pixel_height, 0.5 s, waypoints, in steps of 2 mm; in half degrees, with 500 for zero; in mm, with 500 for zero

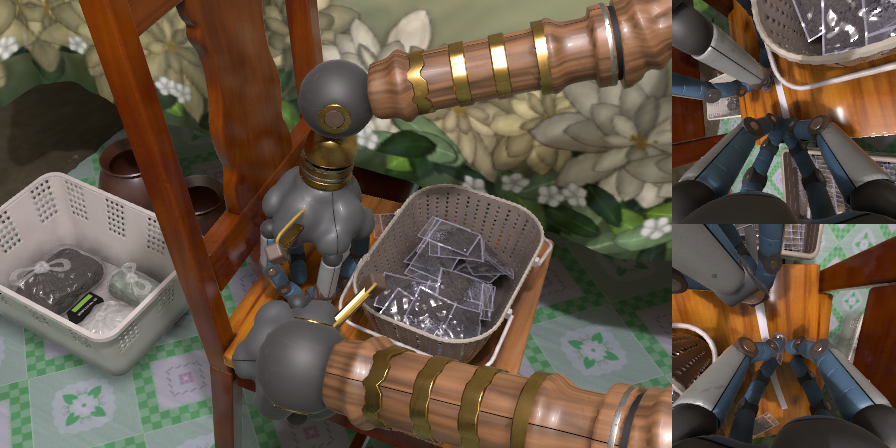R -49 787 724, -15 99 -4, -33 -1 95, 22, tips 0 -14 180, 14 2 180, 0 27 179, -27 0 179. L -60 793 621, -9 77 64, 100 7 5, 0, tips 0 8 177, 10 1 180, 2 -9 179, -9 -2 176. Camera 1263, -1 68 73, 100 1 0

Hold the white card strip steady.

R311279248496493491498t500502499i499498499m500499500r500500500 L294356234t500478485i461499470m499538470r532501476
